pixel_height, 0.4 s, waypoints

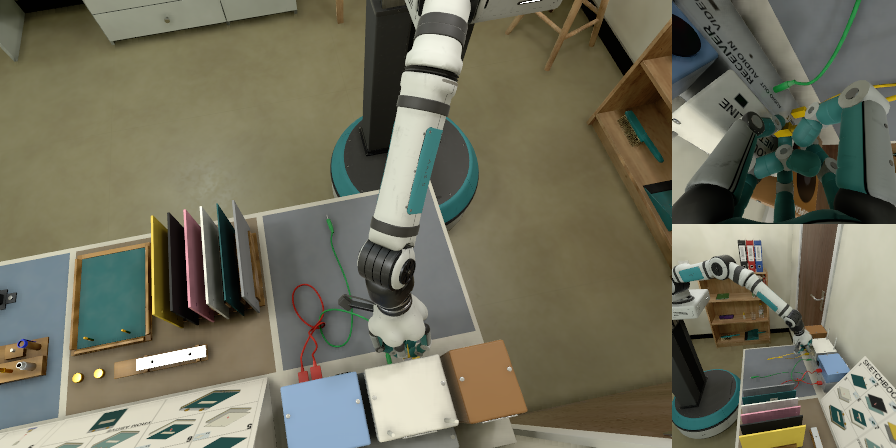R 99 831 104, 18 90 -39, 95 -7 29, 12, tips 0 -11 147, 26 -8 108, 9 14 150, -7 13 148, 20 6 93. Base. Camera 927, -3 91 40, 100 4 0

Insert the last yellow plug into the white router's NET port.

R405351098497500510488t500515490i500500500m496491496r505490495l500500500 B500500500
